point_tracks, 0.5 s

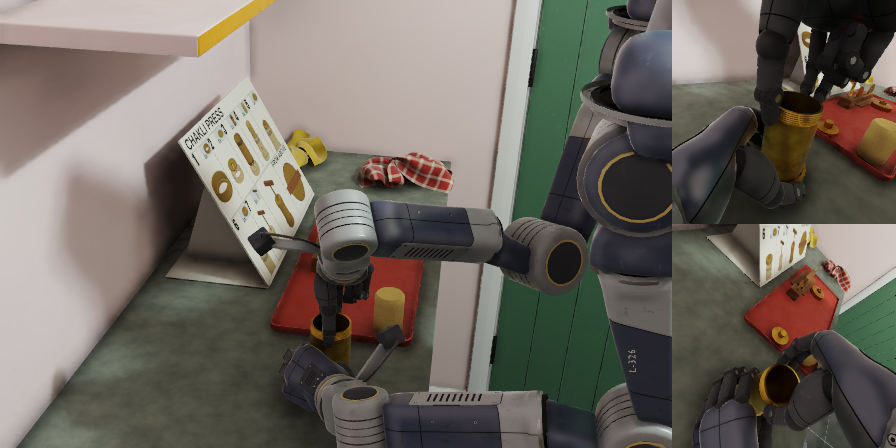R -9 139 1097, -4 90 43, 2 -43 90, 50, tips 15 12 124, 23 76 125, 6 78 125, -10 43 56, -22 42 51. L -5 212 1133, 25 23 94, 83 45 -33, 58, tips 15 -10 124, 22 -82 126, 4 -84 125, -12 -83 121, -28 -80 109. Base. Camera 1511, 3 -90 -44
0: (331.7, 246.3, 1.045)
1: (328.0, 336.3, 1.066)
2: (329.5, 309.0, 1.129)
3: (0.015, 0.012, 0.124)
4: (0.023, 0.076, 0.125)
5: (0.006, 0.078, 0.125)
6: (-0.010, 0.043, 0.056)
7: (-0.022, 0.042, 0.051)
10: (308.4, 364.2, 1.020)
11: (354.0, 383.2, 1.120)
12: (309.4, 356.0, 1.146)
13: (0.015, -0.010, 0.124)
14: (0.022, -0.082, 0.126)
15: (0.004, -0.084, 0.125)
16: (-0.012, -0.083, 0.121)
17: (-0.028, -0.080, 0.109)
base: (0.000, 0.000, 0.000)

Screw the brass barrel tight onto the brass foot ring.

0: (332.6, 247.4, 1.043)
1: (319.6, 332.2, 1.075)
2: (341.0, 314.6, 1.116)
3: (0.017, 0.033, 0.121)
4: (0.022, 0.068, 0.124)
5: (0.006, 0.068, 0.123)
7: (-0.021, 0.041, 0.051)
10: (308.4, 365.1, 1.021)
11: (349.5, 381.2, 1.124)
12: (313.4, 359.4, 1.144)
13: (0.016, -0.023, 0.123)
14: (0.021, -0.078, 0.125)
15: (0.004, -0.081, 0.125)
16: (-0.013, -0.081, 0.121)
